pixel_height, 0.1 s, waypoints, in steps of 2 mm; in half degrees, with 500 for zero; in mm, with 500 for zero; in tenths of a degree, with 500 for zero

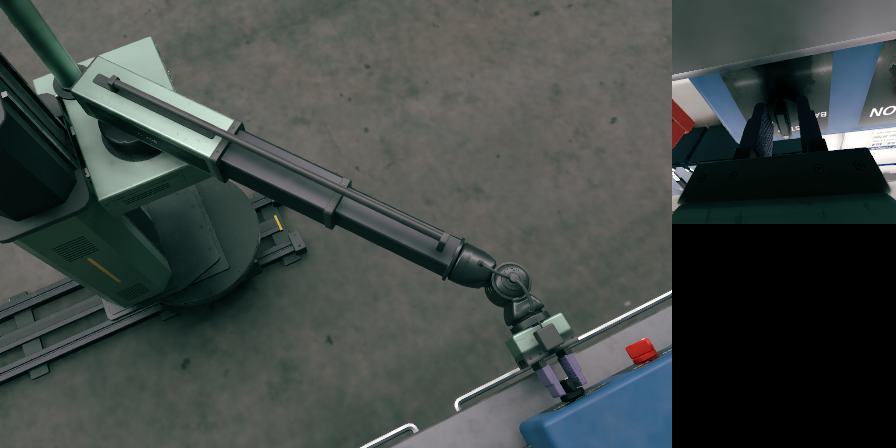R 357 998 99, 42 -1 -91, 91 0 42, 31. Base. Camera 1968, -1 94 35, 100 2 0

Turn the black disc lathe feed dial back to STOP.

R565382485501501500521 B500500500
